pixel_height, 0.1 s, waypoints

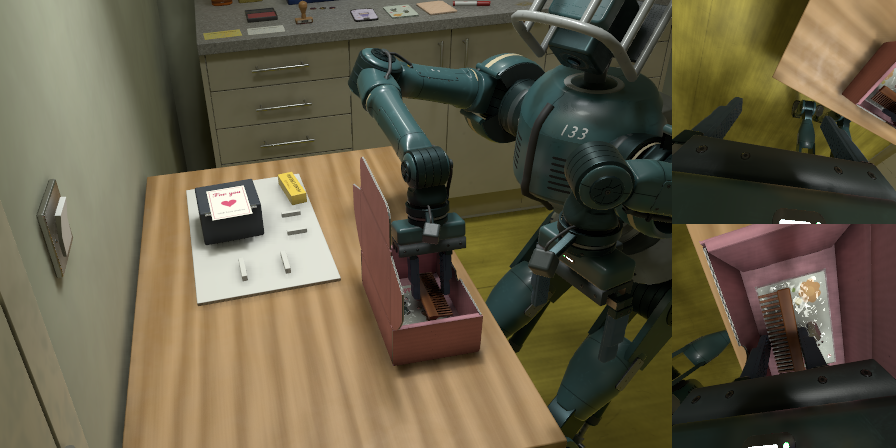R 124 709 907, 4 98 -20, -98 0 -18, 39. L 270 580 663, 0 100 0, -45 0 90, 110. Base. Camera 760, -2 54 84, 100 5 0

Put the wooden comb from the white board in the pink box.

R429298029500500500494 L571321181 B500499500
